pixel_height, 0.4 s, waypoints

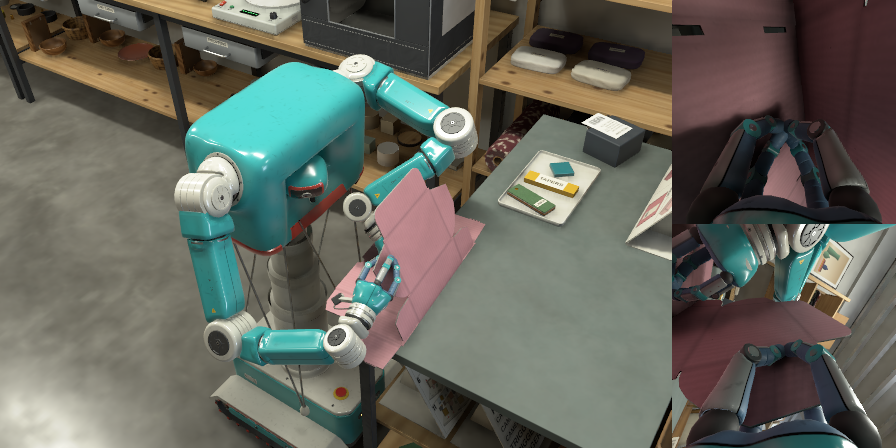R 54 1048 1106, 46 -27 84, 17 -91 -39, 0, tips 0 -6 122, 8 0 123, 0 7 123, -7 0 123. L 129 1189 1213, 65 63 -42, 74 -64 20, 0, tips 0 7 122, 8 0 122, 0 -4 119, -9 0 123. Base. Camera 1206, -4 65 76, 100 6 0

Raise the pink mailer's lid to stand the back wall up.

R374266124484500476500t500529474i461500456m500460455r541500454 L418273011501500501500t500498498i499500499m500497501r504500498
